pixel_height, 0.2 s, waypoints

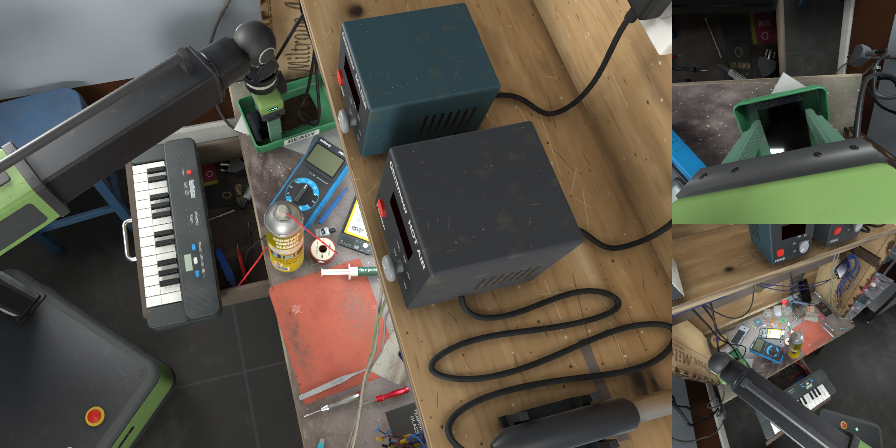R -97 1004 651, 2 100 5, -41 -4 91, 73. Camera 1024, 5 92 38, 100 -5 0

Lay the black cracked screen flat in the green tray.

R268119018498501501495
